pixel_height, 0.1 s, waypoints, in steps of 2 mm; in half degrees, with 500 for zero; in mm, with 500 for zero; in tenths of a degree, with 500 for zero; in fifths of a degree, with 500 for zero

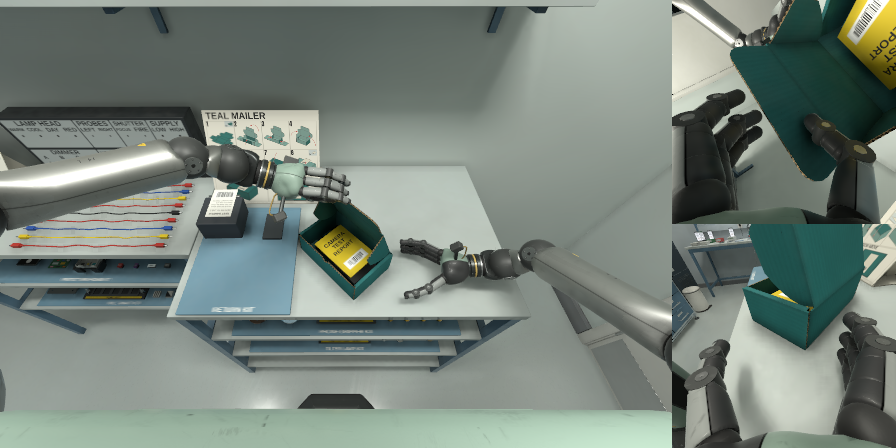R 192 647 349, -97 24 8, 8 0 100, 126, tips 0 -73 145, 23 71 146, 0 71 147, -23 72 147. L -1 453 434, 91 42 3, -38 81 44, 47, tips 0 32 144, 23 -50 146, 0 -33 147, -23 -33 147. Base. Head 0 52. Camera 1559, 0 79 61, 100 0 0

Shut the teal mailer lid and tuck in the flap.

R412267461499497500490t500507500i500494500m500493500r500494499 L326190559501500499496t500500500i500503500m500500500r500500500 B500501500 E496500
